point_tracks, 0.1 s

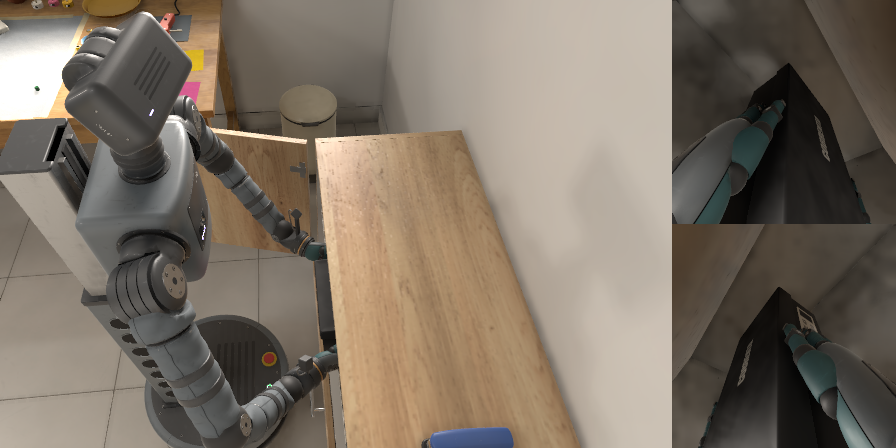R 34 227 1157, 17 -75 64, 97 25 4, 29, tips 55 104 74, 27 142 98, 5 153 102, -17 144 98, -40 124 84. L 24 141 1224, 36 76 -54, -92 18 -36, 29, tips 56 -104 75, 26 -143 97, 4 -153 102, -18 -145 98, -40 -123 85. Camera 1714, 1 -61 -79
0: (341.5, 366.2, 1.081)
1: (339.6, 316.2, 1.156)
2: (359.4, 321.2, 1.158)
3: (0.055, 0.104, 0.074)
4: (0.027, 0.142, 0.098)
5: (0.005, 0.153, 0.102)
6: (-0.017, 0.144, 0.098)
7: (-0.040, 0.124, 0.084)
10: (327.7, 241.7, 1.288)
11: (335.5, 281.3, 1.215)
12: (353.3, 277.1, 1.233)
13: (0.056, -0.104, 0.075)
14: (0.026, -0.143, 0.097)
15: (0.004, -0.153, 0.102)
16: (-0.018, -0.145, 0.098)
17: (-0.040, -0.123, 0.085)

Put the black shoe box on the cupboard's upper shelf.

0: (358.1, 360.8, 1.090)
1: (355.9, 312.0, 1.164)
2: (369.6, 314.8, 1.167)
4: (0.027, 0.143, 0.097)
5: (0.005, 0.134, 0.118)
6: (-0.017, 0.144, 0.099)
7: (-0.040, 0.125, 0.084)
10: (342.4, 243.5, 1.285)
11: (351.6, 282.7, 1.213)
12: (364.3, 280.2, 1.224)
14: (0.026, -0.144, 0.096)
15: (0.005, -0.138, 0.116)
16: (-0.017, -0.143, 0.100)
